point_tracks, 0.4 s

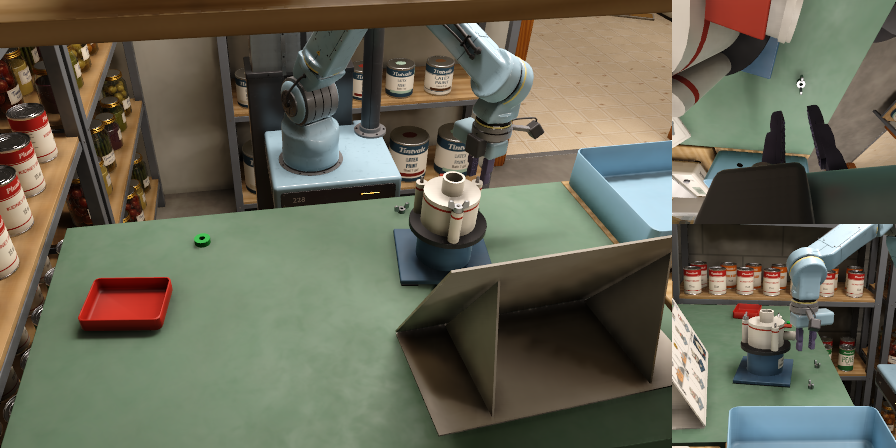R 274 -89 1113, -1 80 60, -51 -52 68, 24. Base. Camera 721, 1 -79 -61
0: (492.9, 117.5, 1.041)
1: (489.8, 181.2, 1.098)
2: (473.9, 170.1, 1.128)
base: (0.000, 0.000, 0.000)

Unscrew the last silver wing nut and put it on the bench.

0: (489.6, 94.4, 0.934)
1: (483.0, 166.9, 0.990)
2: (472.0, 153.7, 1.024)
